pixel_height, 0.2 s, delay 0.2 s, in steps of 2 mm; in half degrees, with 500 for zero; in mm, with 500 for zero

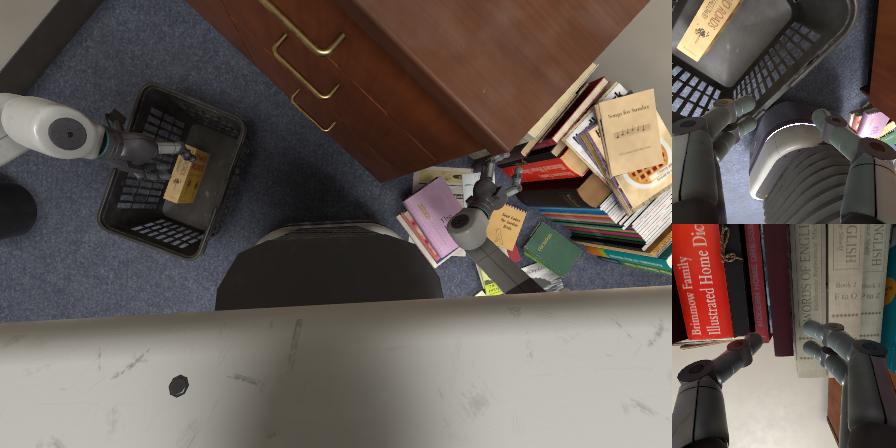R 499 801 99, 61 26 74, -77 1 64, 40, tips 0 -30 145, 12 27 147, -12 27 147. L -338 672 81, 27 96 -10, 90 -21 38, 56, tips 0 37 146, 12 -36 147, -12 -36 147. Camera 1055, 3 100 -8, 100 -3 0

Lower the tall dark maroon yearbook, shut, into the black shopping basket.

R512157123501500500499t500501500i500501500m500501500 L208168205483449482501t500500500i500500500m500499500
